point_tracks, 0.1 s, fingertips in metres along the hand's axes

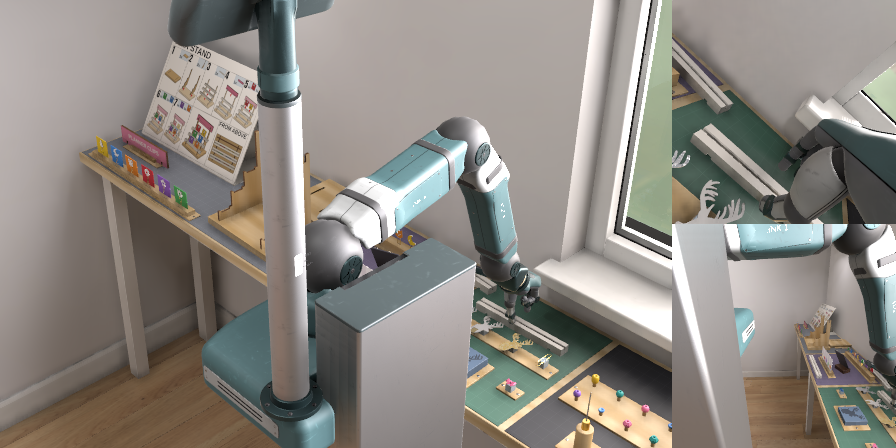R 393 189 2253, 1 81 58, 71 -42 56, 22, tips 15 21 124, 15 73 126, 6 43 74. Base. Camera 2245, -1 -84 -54
0: (524.1, 267.2, 2.183)
1: (512.9, 316.0, 2.241)
2: (524.9, 306.9, 2.265)
3 thumb: (0.015, 0.021, 0.124)
4 index: (0.015, 0.073, 0.126)
5 middle: (0.006, 0.043, 0.074)
base: (0.000, 0.000, 0.000)

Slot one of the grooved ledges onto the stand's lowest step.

0: (527.6, 268.3, 2.181)
1: (515.4, 316.7, 2.240)
2: (527.9, 307.8, 2.264)
5 middle: (0.006, 0.043, 0.073)
